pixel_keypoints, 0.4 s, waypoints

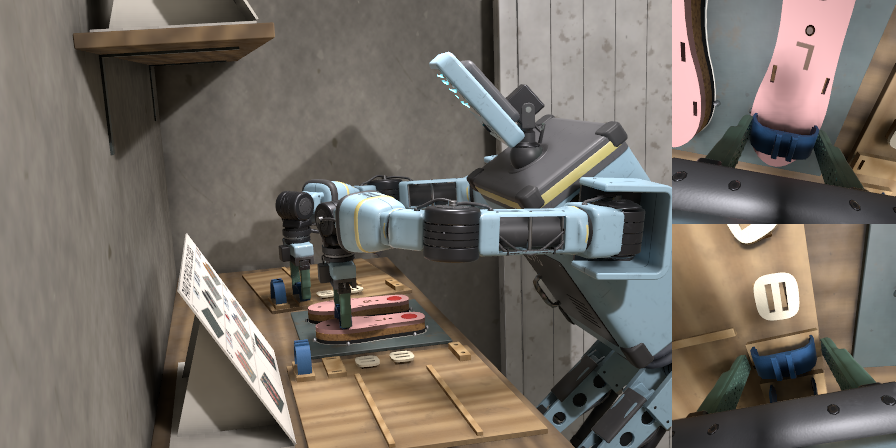R -85 159 1908, 6 98 20, 31 17 -94, 82. L 14 190 1618, 6 98 20, 16 19 -97, 69. Base. Camera 559, -6 -98 -19

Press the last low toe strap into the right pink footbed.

R461528501 L503554500509647503502629498 B500500500
